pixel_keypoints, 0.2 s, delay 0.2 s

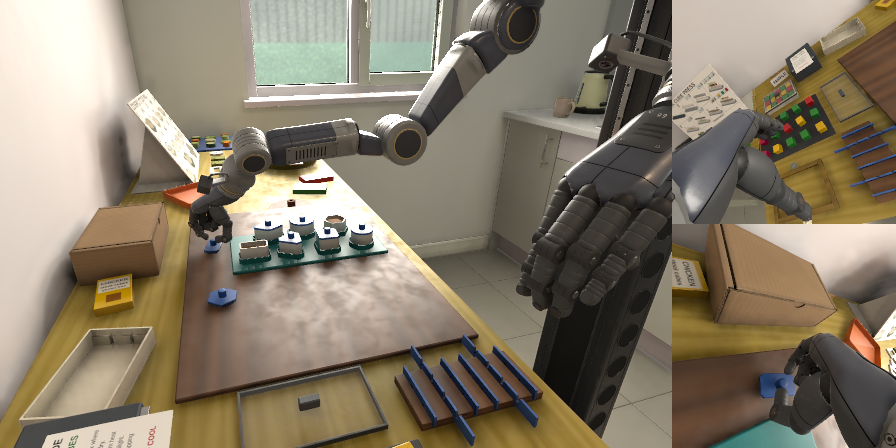R -265 39 876, 1 91 41, -90 -17 40, 10, tips 17 30 107, 17 65 108, 6 43 74, -10 40 66, -22 39 59. L 213 40 346, 1 91 41, 92 -17 36, 96, tips 15 12 123, 21 -106 124, 4 -106 125, -13 -107 122, -28 -104 102. Base. Camera 1278, -1 -91 -41

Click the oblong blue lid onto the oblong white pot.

R370454506382533507373530504t501504500i501492500m500500500r500500500l500500500 L785358500 B500500500
